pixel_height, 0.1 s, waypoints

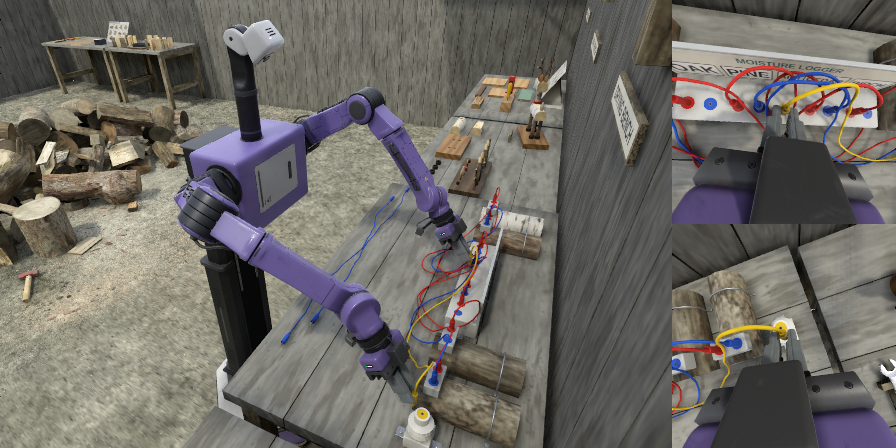R 130 735 521, 50 79 -35, -57 0 -82, 12. L 380 762 1013, 52 79 -33, -53 0 -85, 12. Base. Camera 883, -1 53 85, 100 2 0

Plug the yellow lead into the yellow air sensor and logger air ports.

R411396139500500499488 L463260101500500500489 B500500500
